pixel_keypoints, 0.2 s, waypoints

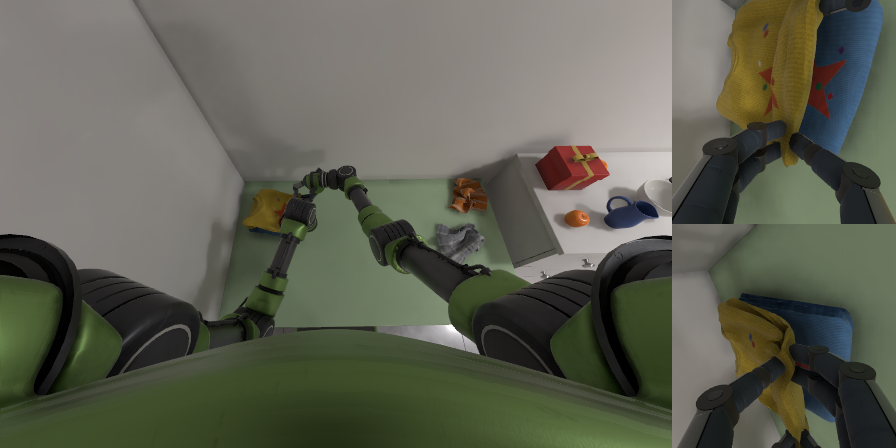R -156 -116 941, -65 36 67, 75 43 49, 1, tips 0 -7 145, 12 12 147, -12 11 147. L -182 2 885, -59 8 80, 78 29 55, 1, tips 0 12 145, 12 -6 147, -12 -6 148. Base. Head 0 64. Camera 1683, 0 -43 -90

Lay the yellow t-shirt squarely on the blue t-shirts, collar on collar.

R483442519464460519466462513t500522488i500483493m500482492 L472501520458503513456502520t500478489i500517491m500520490 B500500500
